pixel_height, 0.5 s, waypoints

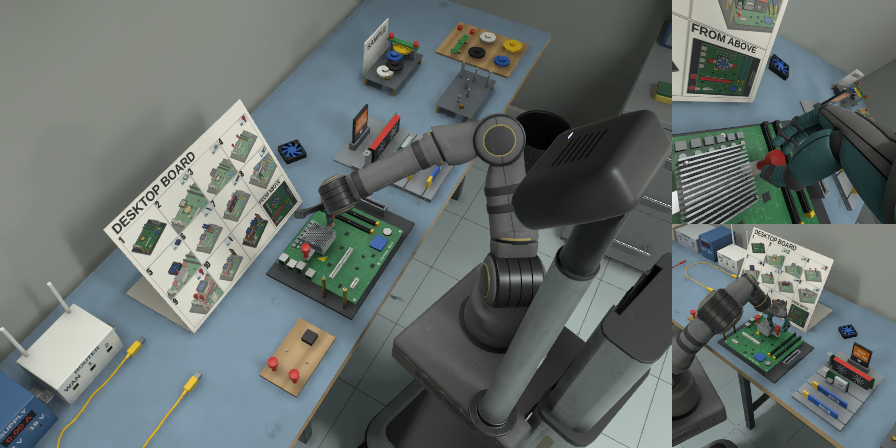R -16 1082 857, 0 100 -1, -6 1 100, 24, tips 14 20 105, 20 56 106, 5 58 105. Base. Camera 1157, 0 79 61, 100 0 0

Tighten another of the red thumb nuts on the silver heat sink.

R329213076500353501501t499501500i500502500m500500500 B500500500
